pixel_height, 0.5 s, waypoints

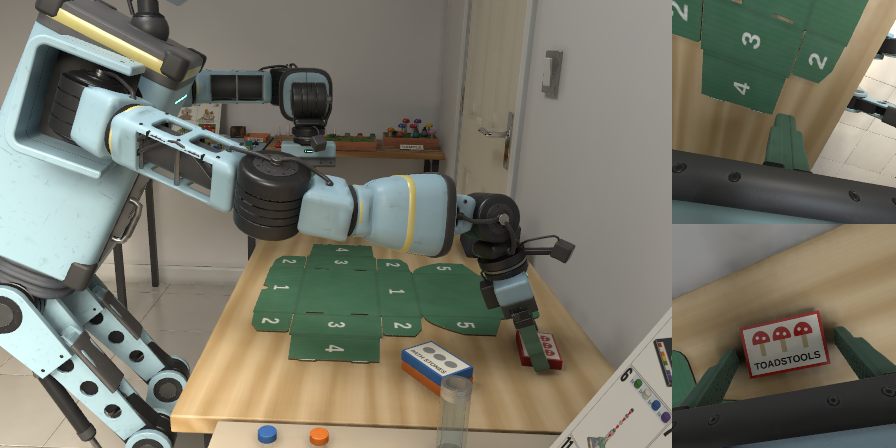R 306 420 793, 41 91 -8, -19 -1 -98, 106. L -52 316 1220, 1 100 0, -100 1 -6, 0. Base. Camera 437, 1 29 96, 100 -2 0

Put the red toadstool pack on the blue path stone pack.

R533341019500499500474 B500500500
